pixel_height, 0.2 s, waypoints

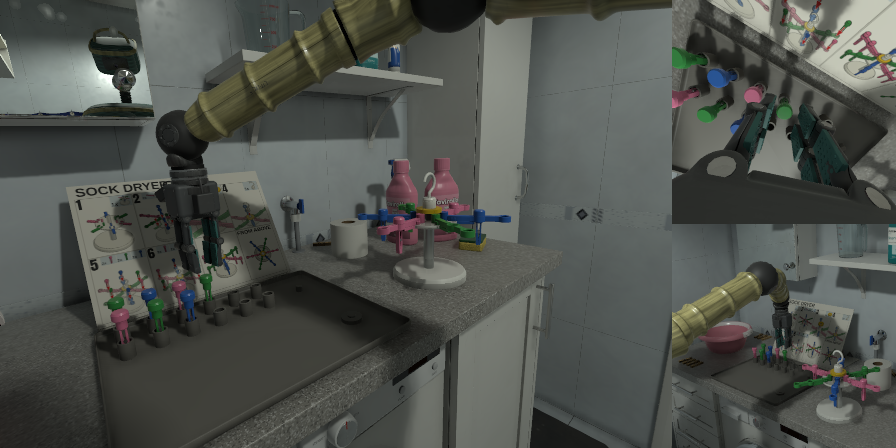R -271 189 608, 0 100 1, 64 -1 77, 32. Base. Camera 307, -1 22 98, 100 5 0

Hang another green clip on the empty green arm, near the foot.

R202264105 B500500500
